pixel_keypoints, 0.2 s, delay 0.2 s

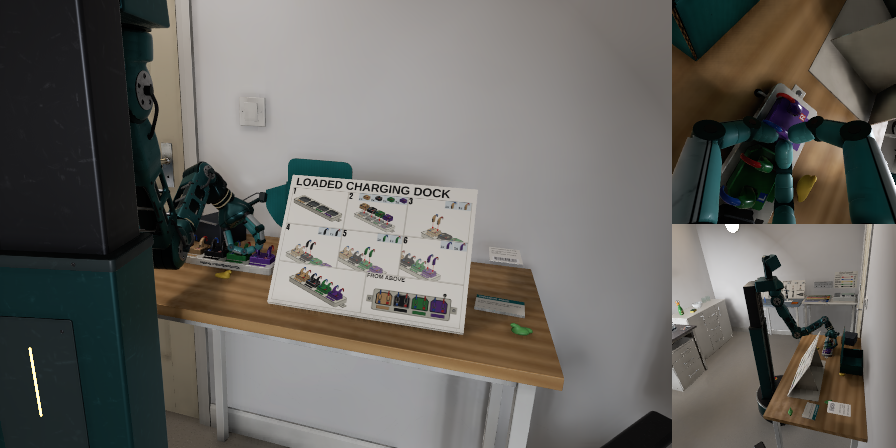R -209 72 1213, 53 85 -4, -19 7 -98, 9, tips 0 -15 137, 12 7 137, -8 4 134. Base. Camera 446, 3 -96 -27

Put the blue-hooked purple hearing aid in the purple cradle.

R396479500422535503417537496t500496499i504502500m495503501 B500500500
